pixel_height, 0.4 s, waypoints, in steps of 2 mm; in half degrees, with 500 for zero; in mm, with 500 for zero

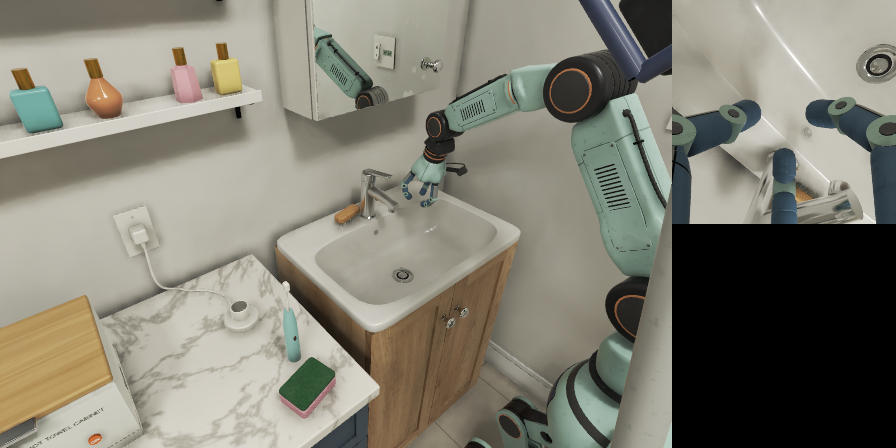R 229 562 987, -13 95 27, -57 15 -81, 37, tips 0 -27 147, 23 13 147, -23 13 146. Camera 1487, -1 55 83, 100 3 0

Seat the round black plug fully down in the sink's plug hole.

R394186454504498503501t500500500i500500500m500500500
